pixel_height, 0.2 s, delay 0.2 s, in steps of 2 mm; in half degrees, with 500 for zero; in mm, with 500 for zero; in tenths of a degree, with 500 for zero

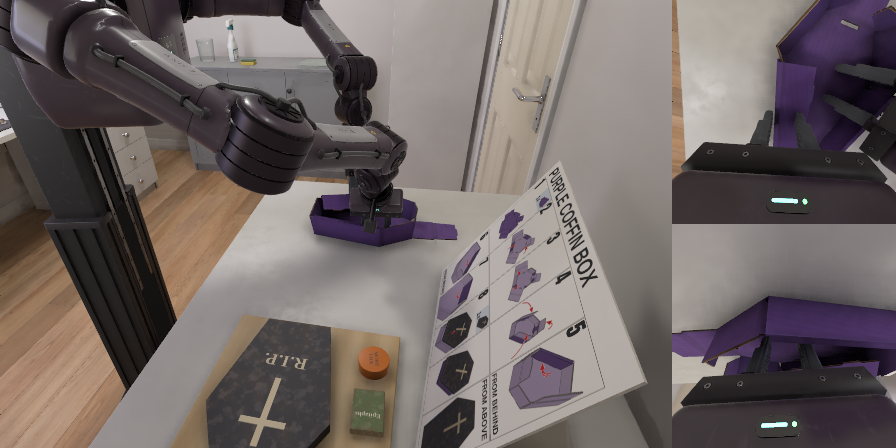R 87 502 786, 7 88 47, -99 1 13, 38. L 36 463 866, 1 100 -5, 4 -5 -100, 31. Base. Camera 1320, -1 54 84, 100 2 0

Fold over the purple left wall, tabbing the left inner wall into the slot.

R377224408500500500501 L354193427501500501510 B500500500
